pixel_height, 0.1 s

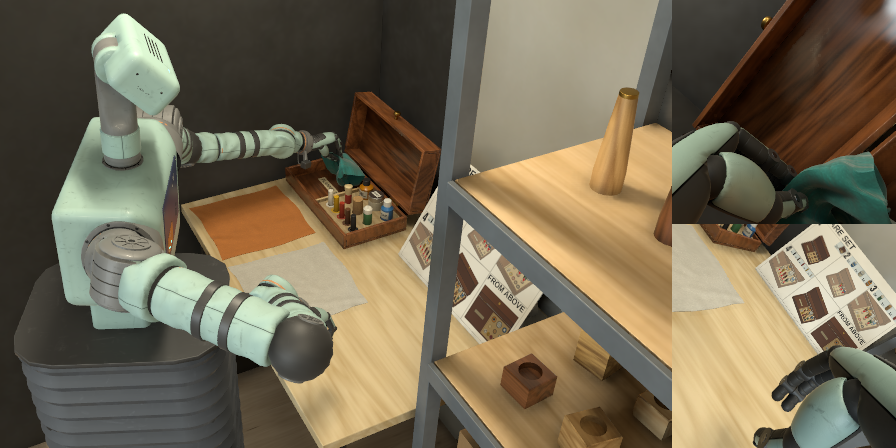R -39 1076 1079, 0 100 0, 78 0 63, 27, tips 13 20 104, 18 59 105, 3 59 105. L 11 1115 1863, 44 85 30, -70 53 -48, 0, tips 13 -30 105, 18 -42 106, 4 -41 105. Base. Camera 1218, 0 59 81, 100 0 0

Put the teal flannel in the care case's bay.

R312342142t500500500i500500500m500500500 L336156100t503472487i497519490m501508495 B500500500
